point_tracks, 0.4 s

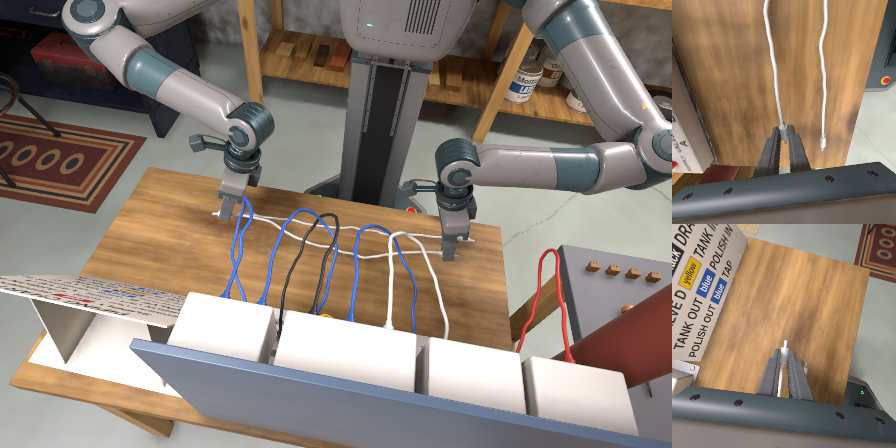R -251 -27 892, -37 57 73, 3 -78 62, 13. L 253 64 889, 14 67 73, 5 -74 67, 13. Base. Camera 800, 6 -59 -80
0: (234.7, 176.4, 0.804)
1: (223.6, 216.6, 0.882)
2: (226.5, 205.5, 0.903)
10: (450.2, 215.2, 0.802)
11: (445.4, 245.5, 0.901)
12: (447.4, 257.0, 0.878)
base: (0.000, 0.000, 0.000)

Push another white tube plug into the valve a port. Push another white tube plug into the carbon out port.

0: (267.6, 148.3, 0.723)
1: (257.4, 199.7, 0.795)
2: (256.0, 193.1, 0.808)
10: (491.7, 202.4, 0.770)
11: (468.4, 243.8, 0.853)
12: (472.8, 250.2, 0.838)
